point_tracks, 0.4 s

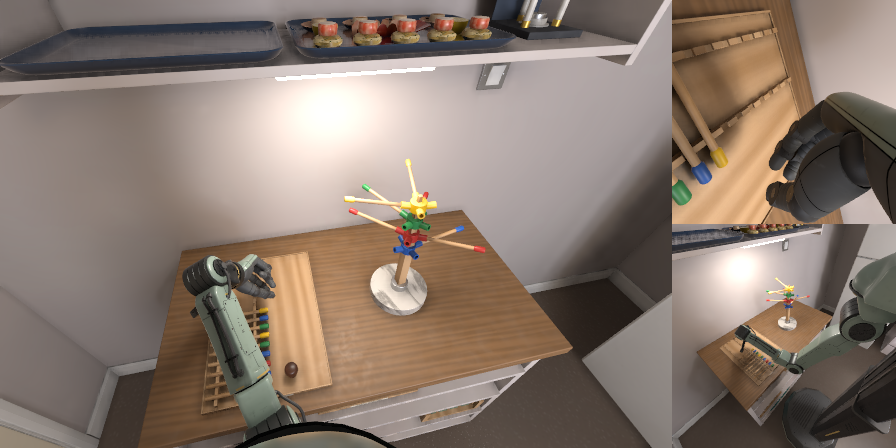R -195 190 854, 58 56 59, -34 -50 80, 13, tips 19 40 148, 30 72 150, 8 72 150, -13 49 80. Base. Head -11 43. Camera 821, 0 -73 -68
0: (235.4, 269.2, 0.783)
1: (268.6, 292.7, 0.840)
2: (266.8, 285.0, 0.867)
3: (0.019, 0.040, 0.148)
4: (0.030, 0.072, 0.150)
5: (0.008, 0.072, 0.150)
6: (-0.013, 0.049, 0.080)
base: (0.000, 0.000, 0.000)
head: (-0.191, 0.752)

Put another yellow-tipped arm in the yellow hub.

0: (223.5, 270.0, 0.779)
1: (241.7, 302.6, 0.837)
2: (241.7, 294.0, 0.863)
